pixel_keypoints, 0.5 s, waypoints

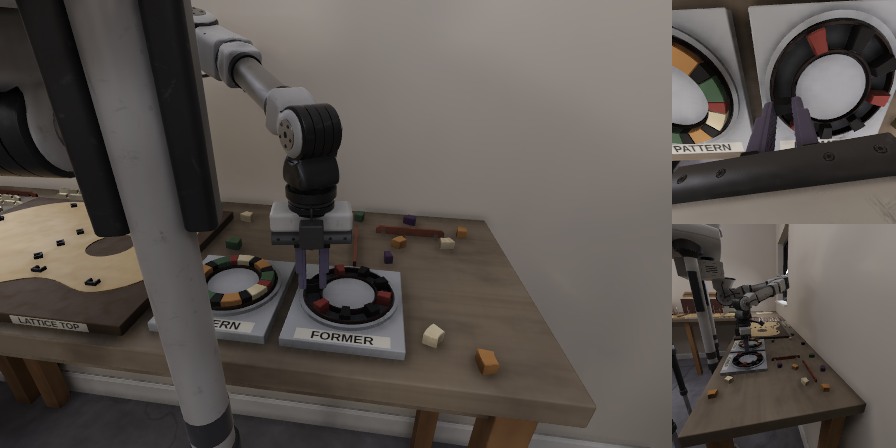R -36 85 535, -1 90 44, 100 -1 6, 20. Base. Camera 1220, 2 -90 -44

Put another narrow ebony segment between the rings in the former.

R476482509469587508483587505 B500500500
